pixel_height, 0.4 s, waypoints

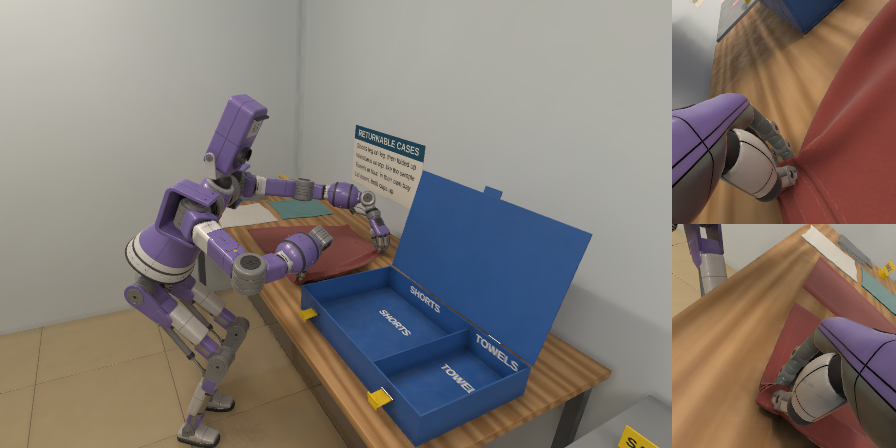R -84 758 1364, 0 100 0, -49 0 87, 0, tips 16 43 122, 20 58 125, 4 57 125, -12 54 121. L 230 767 1668, 9 100 2, -49 2 87, 0, tips 18 -43 122, 22 -59 126, 4 -57 125, -13 -52 122. Base. Camera 789, 2 37 93, 100 -6 0

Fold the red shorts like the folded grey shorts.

R298263080500499501500t503522489i500482493m500491496r500499500 L377243045501500500501t501477489i498519492m501507497r500500500 B500500500
